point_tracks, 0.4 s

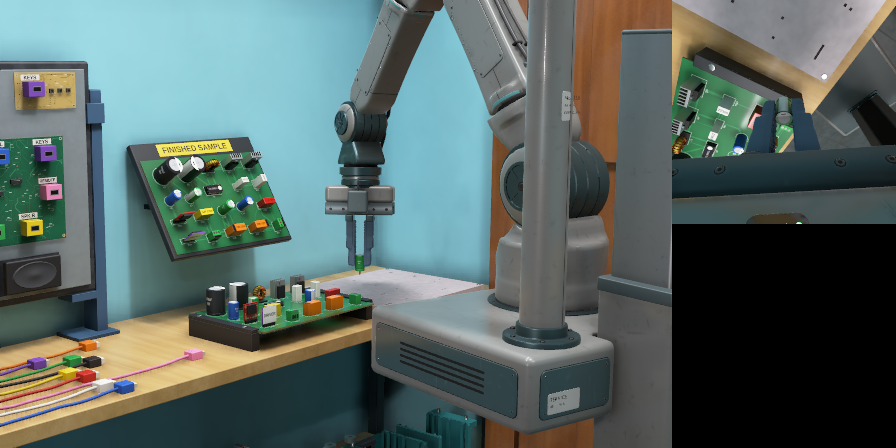R 40 57 1758, -1 100 6, 99 2 -14, 14. Base. Camera 407, 0 -99 -15
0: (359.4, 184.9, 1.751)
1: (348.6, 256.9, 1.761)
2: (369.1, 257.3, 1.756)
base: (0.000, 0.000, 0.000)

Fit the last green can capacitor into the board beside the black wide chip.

0: (322.1, 189.4, 1.688)
1: (313.5, 263.6, 1.701)
2: (324.8, 264.7, 1.692)
